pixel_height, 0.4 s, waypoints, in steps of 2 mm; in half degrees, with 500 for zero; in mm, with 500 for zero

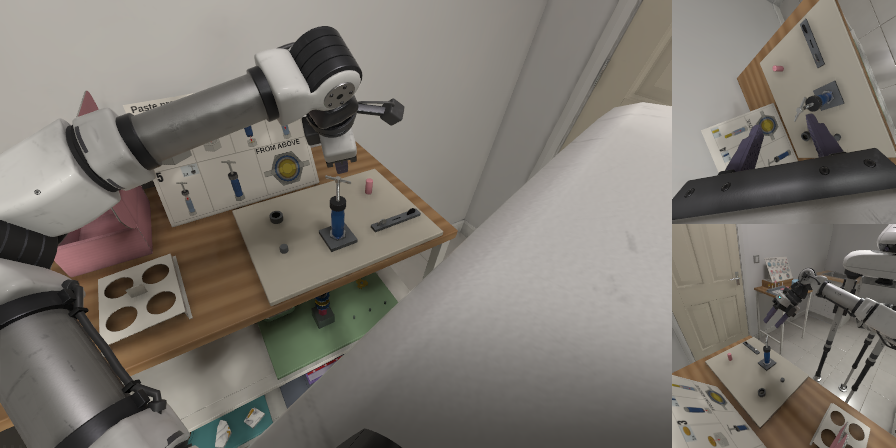R 4 283 499, 7 78 62, 20 59 -78, 60. Camera 1411, 0 68 73, 100 0 0

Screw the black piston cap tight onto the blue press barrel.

R337151564503496496500
